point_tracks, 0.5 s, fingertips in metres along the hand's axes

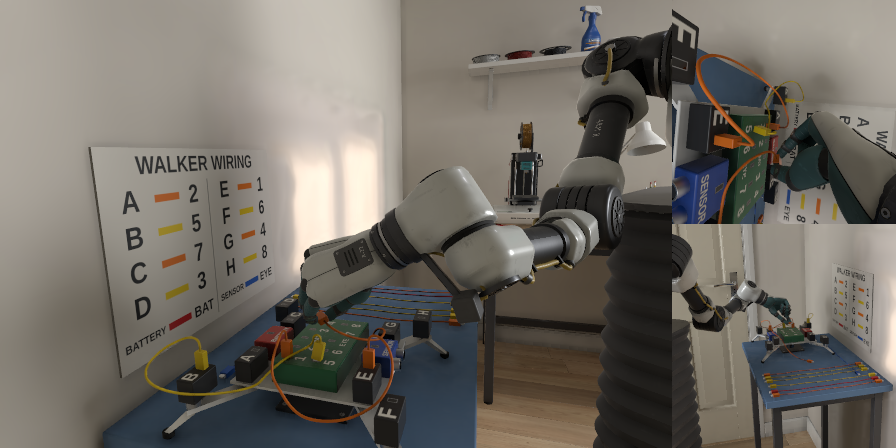R -19 120 524, -26 59 76, -92 10 -38, 3, tips 16 33 125, 16 57 126, 6 45 64, -10 43 57, -22 41 52. Base. Camera 324, -4 -99 -16
0: (345.3, 268.1, 0.432)
1: (328.3, 312.2, 0.528)
2: (312.3, 315.4, 0.520)
3 thumb: (0.016, 0.033, 0.125)
4 index: (0.016, 0.057, 0.126)
5 middle: (0.006, 0.045, 0.064)
6 ring: (-0.010, 0.043, 0.057)
7 little: (-0.022, 0.041, 0.052)
base: (0.000, 0.000, 0.000)

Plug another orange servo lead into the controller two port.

0: (348.5, 283.9, 0.455)
1: (330.7, 323.6, 0.550)
2: (317.3, 326.5, 0.542)
3 thumb: (0.016, 0.043, 0.123)
4 index: (0.018, 0.048, 0.123)
5 middle: (0.006, 0.045, 0.063)
6 ring: (-0.011, 0.042, 0.056)
7 little: (-0.021, 0.041, 0.052)
